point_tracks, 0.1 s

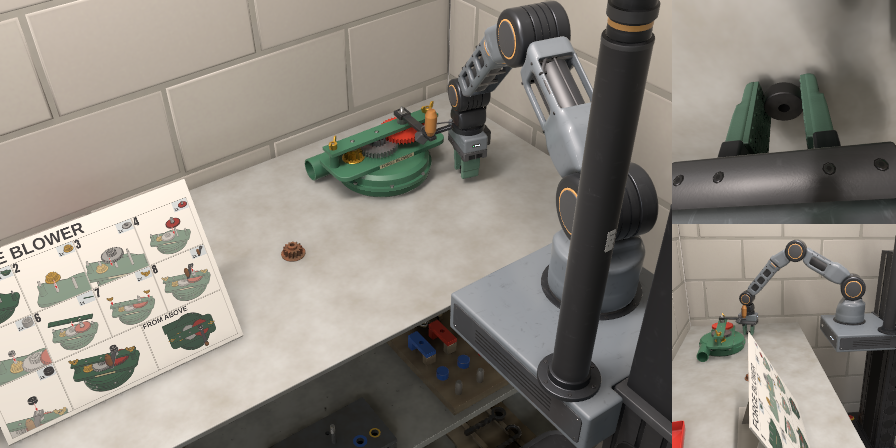R 290 -126 1724, 8 78 62, -25 -59 77, 28. Base. Camera 1015, -7 -78 -62
0: (467.0, 119.9, 1.650)
1: (469.6, 172.2, 1.706)
2: (461.3, 160.7, 1.742)
base: (0.000, 0.000, 0.000)

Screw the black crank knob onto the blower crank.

0: (466.7, 104.6, 1.627)
1: (466.9, 154.8, 1.694)
2: (463.2, 150.1, 1.709)
